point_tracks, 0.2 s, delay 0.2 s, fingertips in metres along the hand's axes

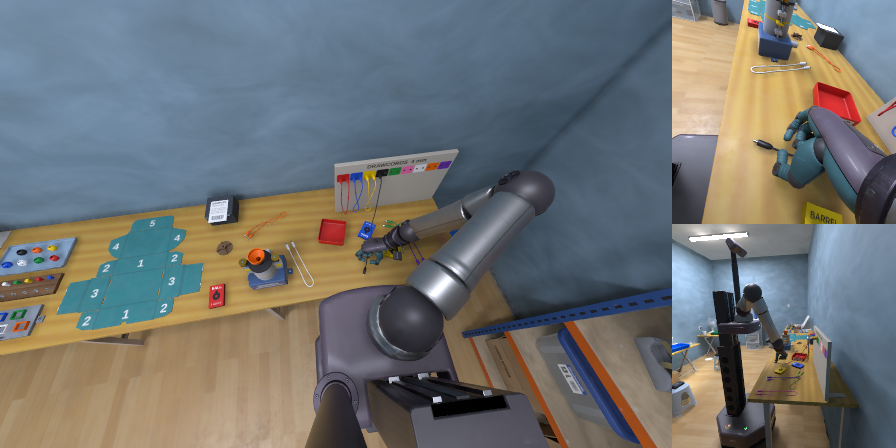R 129 159 924, -10 76 65, -95 -26 16, 6, tips 18 32 106, 18 63 107, 6 43 74, -10 40 66, -21 39 59. Base. Camera 902, 0 -51 -86
0: (372.3, 241.2, 0.846)
1: (369.4, 262.5, 0.922)
2: (363.2, 260.7, 0.926)
3 thumb: (0.018, 0.032, 0.106)
4 index: (0.018, 0.063, 0.107)
5 middle: (0.006, 0.043, 0.074)
6 ring: (-0.010, 0.040, 0.066)
7 little: (-0.021, 0.039, 0.059)
base: (0.000, 0.000, 0.000)

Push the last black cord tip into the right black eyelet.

0: (369.7, 247.7, 0.872)
1: (367.0, 267.7, 0.948)
2: (361.7, 266.3, 0.951)
4 index: (0.018, 0.062, 0.108)
6 ring: (-0.010, 0.040, 0.067)
7 little: (-0.021, 0.039, 0.060)
